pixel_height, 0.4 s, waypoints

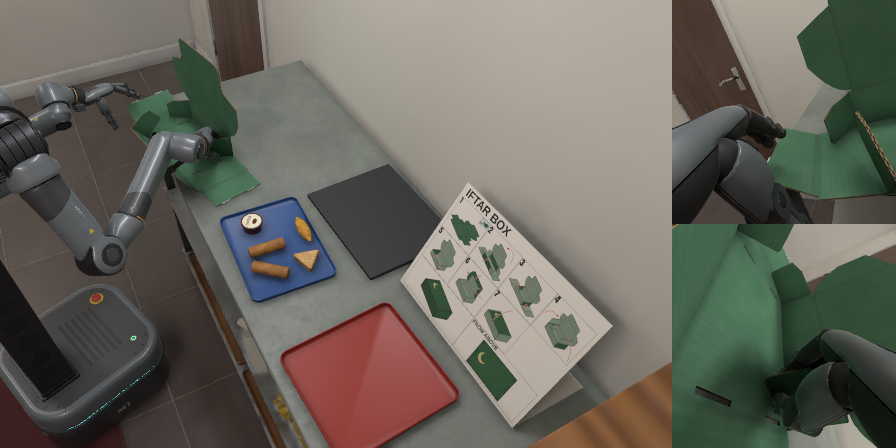R -353 1108 1327, 39 86 34, -32 -21 92, 0, tips 18 44 120, 25 58 124, 6 58 123, -13 57 121. L -653 1067 1488, 46 87 18, -42 40 -81, 96, tips 17 13 122, 29 -107 123, 6 -107 125, -18 -107 121. Base. Camera 1128, 0 73 69, 100 0 0

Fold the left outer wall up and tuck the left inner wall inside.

R216158003497500501500t500506498i499492497m500498500r500497499 L131114080522497475500t500500500i499501501m500500500r500501501 B500500500
